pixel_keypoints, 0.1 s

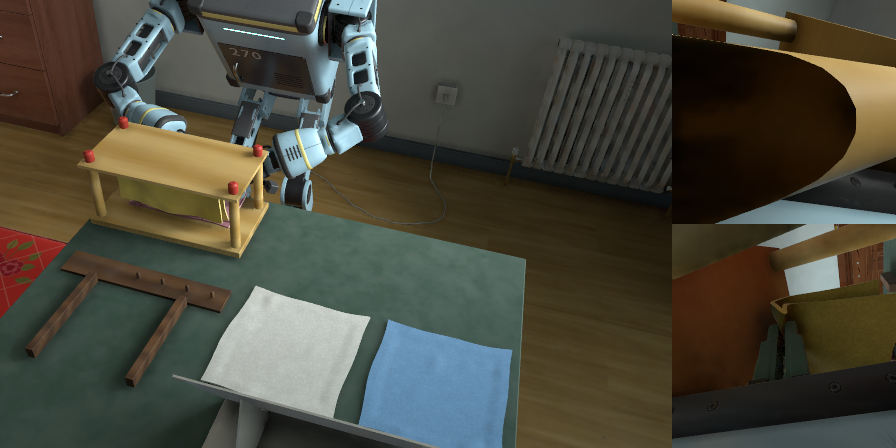R -443 -134 1426, -37 21 -91, -16 95 28, 4. L -257 -95 1392, -24 22 -95, 17 -95 -26, 4. Base. Camera 981, 7 -76 -65

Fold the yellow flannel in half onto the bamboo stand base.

R334400500302403501301415499 L403422500382428501381440499 B500500500
